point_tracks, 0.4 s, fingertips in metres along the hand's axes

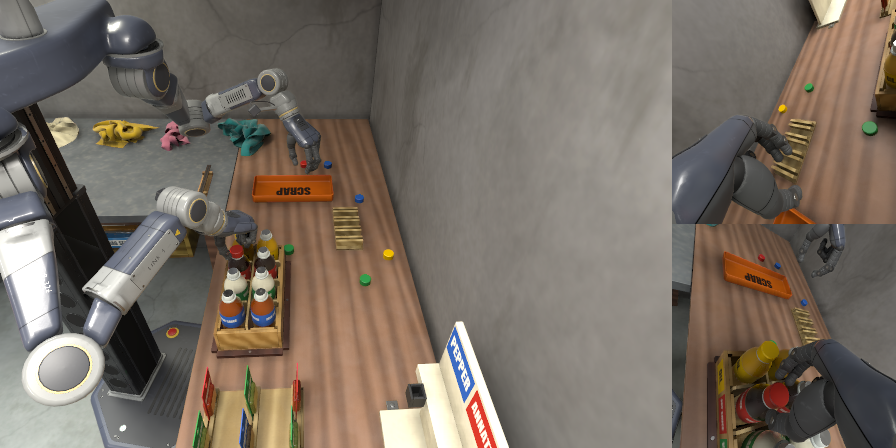R -233 56 932, -4 74 67, 54 -54 64, 37, tips 15 21 125, 24 73 125, 6 73 126, -10 41 59, -21 39 54. L -97 -170 1150, -4 75 66, -78 -43 45, 37, tips 15 -21 124, 24 -73 125, 6 -73 125, -10 -41 66, -22 -39 60. Base. Camera 834, 4 -75 -66
0: (228.2, 207.4, 0.852)
1: (226.3, 254.4, 0.913)
2: (243.6, 240.1, 0.950)
3 thumb: (0.015, 0.021, 0.125)
4 index: (0.024, 0.073, 0.125)
5 middle: (0.006, 0.073, 0.126)
6 ring: (-0.010, 0.041, 0.059)
7 little: (-0.021, 0.039, 0.054)
10: (300.5, 125.9, 1.072)
11: (293.9, 160.3, 1.163)
12: (308.8, 167.6, 1.138)
13 thumb: (0.015, -0.021, 0.124)
14 index: (0.024, -0.073, 0.125)
15 middle: (0.006, -0.073, 0.125)
16 ring: (-0.010, -0.041, 0.066)
17 little: (-0.022, -0.039, 0.060)
base: (0.000, 0.000, 0.000)

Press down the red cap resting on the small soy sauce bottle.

0: (231.9, 198.3, 0.853)
1: (229.9, 246.1, 0.913)
2: (247.2, 232.1, 0.951)
4 index: (0.023, 0.073, 0.125)
5 middle: (0.006, 0.074, 0.126)
6 ring: (-0.010, 0.041, 0.065)
7 little: (-0.021, 0.039, 0.058)
10: (300.6, 125.9, 1.072)
11: (294.0, 160.3, 1.163)
12: (308.8, 167.6, 1.138)
15 middle: (0.007, -0.073, 0.125)
16 ring: (-0.010, -0.040, 0.065)
17 little: (-0.021, -0.039, 0.060)
